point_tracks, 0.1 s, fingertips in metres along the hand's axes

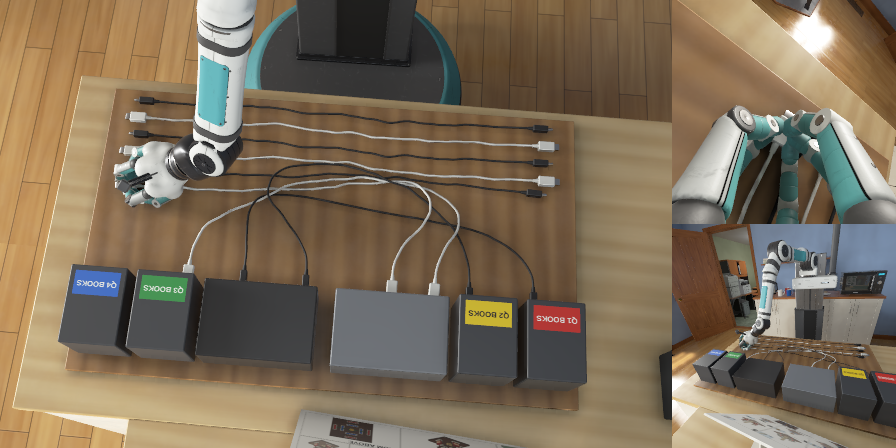R -374 -74 1478, -72 19 67, 26 -82 51, 11, tips 0 -12 143, 10 -3 142, 7 9 142, -4 17 144, -13 -11 145. Base. Camera 1412, 0 -31 -95
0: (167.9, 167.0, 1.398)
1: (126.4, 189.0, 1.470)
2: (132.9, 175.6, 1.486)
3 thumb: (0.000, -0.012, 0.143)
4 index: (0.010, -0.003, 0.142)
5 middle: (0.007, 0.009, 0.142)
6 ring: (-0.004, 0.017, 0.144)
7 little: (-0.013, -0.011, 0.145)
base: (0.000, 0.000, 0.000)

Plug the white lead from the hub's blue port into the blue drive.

0: (167.2, 165.9, 1.394)
1: (126.5, 185.5, 1.469)
2: (130.7, 176.8, 1.479)
3 thumb: (0.000, -0.009, 0.142)
4 index: (0.005, -0.002, 0.139)
5 middle: (0.004, 0.005, 0.140)
6 ring: (-0.004, 0.004, 0.139)
7 little: (-0.005, -0.001, 0.139)
